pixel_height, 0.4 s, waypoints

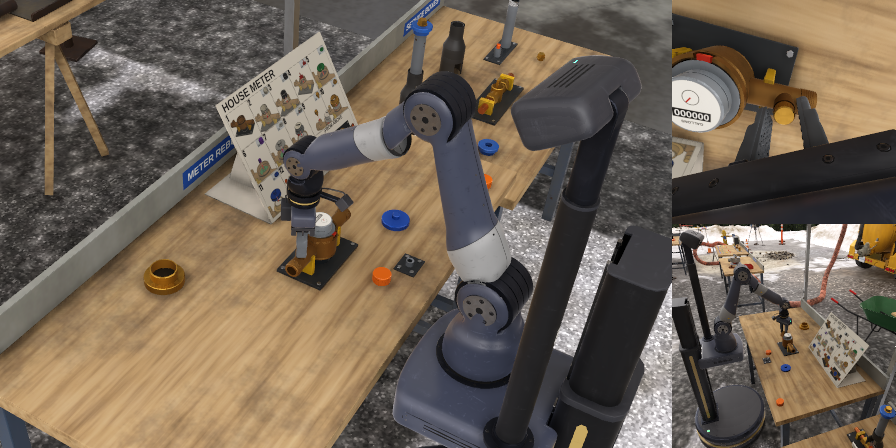R 1 1217 1373, 0 100 0, 3 0 -100, 29. Base. Camera 1314, 4 64 76, 100 -6 0

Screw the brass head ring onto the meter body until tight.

R288230138500486500540 B500500500
